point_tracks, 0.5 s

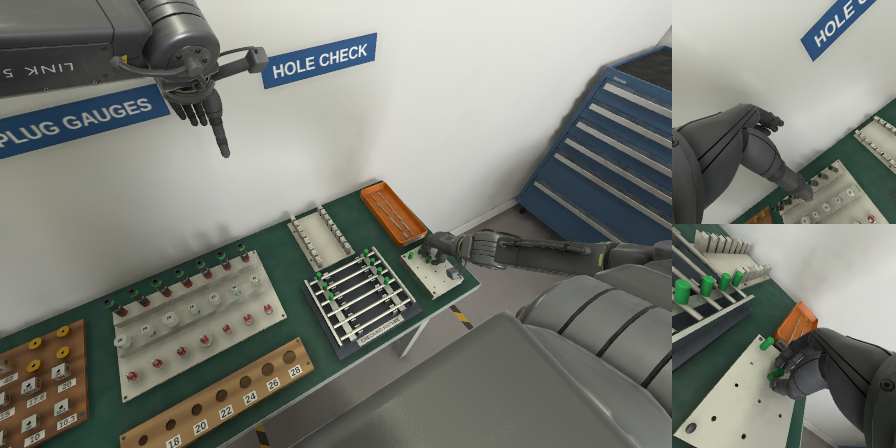R 255 91 800, -4 57 82, -49 -72 48, 15, tips 12 26 105, 20 53 106, 5 53 105, -8 34 55, -18 33 50. L -189 -142 467, 0 62 78, 48 69 -55, 81, tips 13 10 103, 18 -89 104, 3 -90 105, -11 -90 102, -24 -88 86. Base. Head -29 52. Camera 1556, 0 -62 -79
0: (444.6, 232.5, 0.702)
1: (433.7, 261.8, 0.791)
2: (425.3, 251.8, 0.808)
3: (0.012, 0.026, 0.105)
4: (0.020, 0.053, 0.106)
5: (0.005, 0.053, 0.105)
6: (-0.008, 0.034, 0.055)
7: (-0.018, 0.033, 0.050)
10: (185.0, 50.7, 0.373)
11: (224.0, 150.4, 0.439)
12: (207.5, 116.9, 0.494)
13: (0.013, 0.010, 0.103)
14: (0.018, -0.089, 0.104)
15: (0.003, -0.090, 0.105)
16: (-0.011, -0.090, 0.102)
17: (-0.024, -0.088, 0.086)
base: (0.000, 0.000, 0.000)
head: (-0.499, 0.901)

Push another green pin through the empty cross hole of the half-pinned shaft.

0: (444.6, 232.4, 0.702)
1: (432.5, 260.4, 0.794)
2: (426.5, 253.1, 0.806)
3: (0.013, 0.030, 0.105)
4: (0.018, 0.047, 0.106)
5: (0.003, 0.047, 0.105)
7: (-0.018, 0.033, 0.049)
10: (185.0, 50.7, 0.373)
11: (224.0, 150.4, 0.439)
12: (207.5, 117.0, 0.494)
